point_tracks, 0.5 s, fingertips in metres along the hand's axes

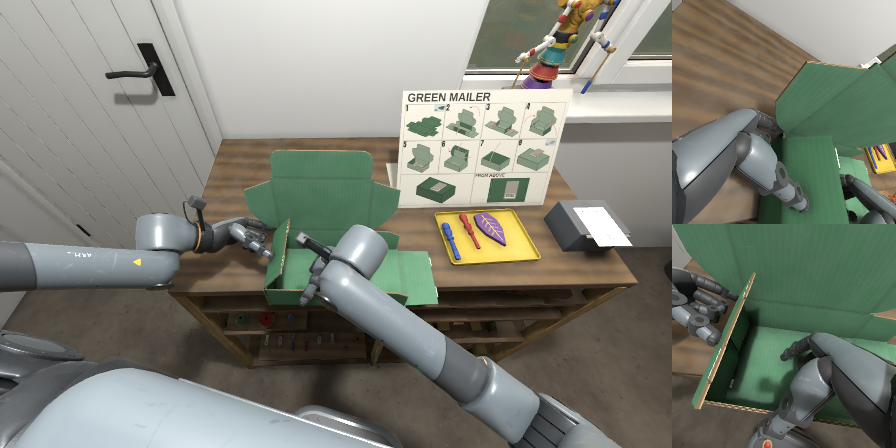R -52 130 647, -51 72 48, 20 -44 88, 63, tips 17 -9 122, 28 97 126, 6 44 75, -13 40 66. L -145 43 666, 90 39 20, 4 37 -93, 62, tips 16 6 124, 28 -100 125, 6 -44 75, -13 -40 67. Base. Head 15 52. Camera 1405, 0 -62 -79
0: (339.1, 244.7, 0.590)
1: (305.8, 294.0, 0.611)
2: (316.2, 270.9, 0.684)
3 thumb: (0.017, -0.009, 0.122)
4 index: (0.028, 0.097, 0.126)
5 middle: (0.006, 0.044, 0.075)
6 ring: (-0.013, 0.040, 0.066)
10: (219.7, 221.1, 0.642)
11: (268.0, 250.2, 0.628)
12: (274.0, 234.6, 0.704)
13 thumb: (0.016, 0.006, 0.124)
14 index: (0.028, -0.100, 0.125)
15 middle: (0.006, -0.044, 0.075)
16 ring: (-0.013, -0.040, 0.067)
base: (0.000, 0.000, 0.000)
head: (0.262, 0.908)

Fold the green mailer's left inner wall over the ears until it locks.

0: (339.6, 247.2, 0.600)
1: (306.9, 296.3, 0.618)
2: (317.1, 274.3, 0.691)
3 thumb: (0.017, -0.008, 0.121)
4 index: (0.028, 0.099, 0.125)
6 ring: (-0.013, 0.040, 0.067)
10: (221.0, 234.6, 0.631)
11: (275.3, 254.5, 0.646)
12: (275.5, 240.2, 0.694)
13 thumb: (0.017, -0.008, 0.126)
14 index: (0.028, -0.085, 0.127)
15 middle: (0.006, -0.044, 0.069)
16 ring: (-0.013, -0.040, 0.061)
